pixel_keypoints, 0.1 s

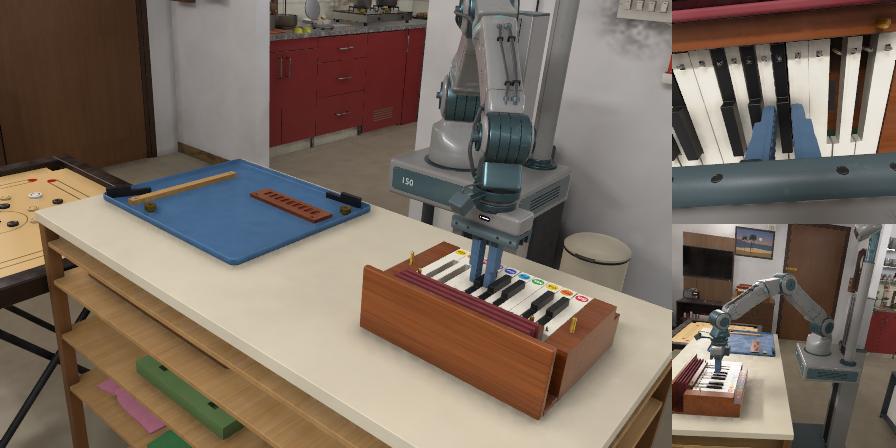R 231 82 986, -5 91 40, -73 -31 61, 14. Base. Camera 551, 4 -92 -39

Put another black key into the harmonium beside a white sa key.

R656456496658570492632556499
